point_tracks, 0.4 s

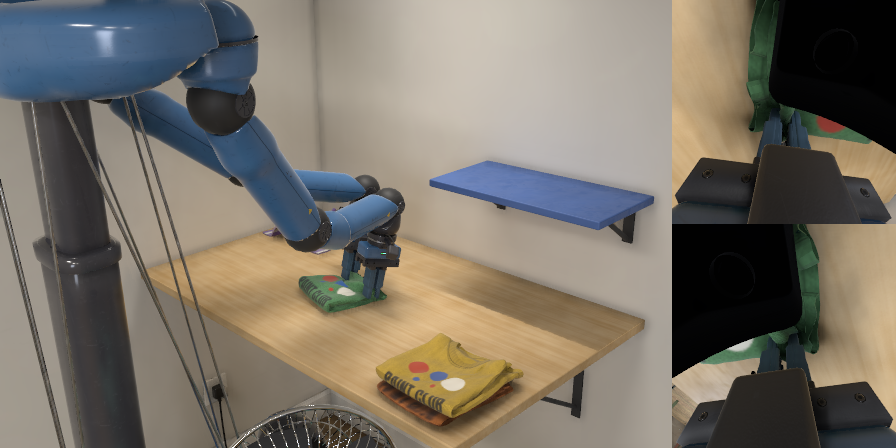R 85 165 1854, -17 95 25, 89 4 45, 11. L 34 128 1958, -17 96 24, -89 -4 -45, 11. Base. Camera 815, -4 -94 -34
0: (379.3, 244.1, 1.824)
1: (364.6, 291.1, 1.848)
2: (375.8, 291.1, 1.861)
10: (356.6, 228.4, 1.929)
11: (343.1, 273.2, 1.951)
12: (353.7, 273.3, 1.965)
base: (0.000, 0.000, 0.000)

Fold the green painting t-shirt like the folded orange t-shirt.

0: (380.6, 244.6, 1.827)
1: (362.7, 292.0, 1.846)
2: (383.5, 291.2, 1.871)
10: (357.3, 229.4, 1.932)
11: (340.6, 274.4, 1.950)
12: (360.6, 273.9, 1.976)
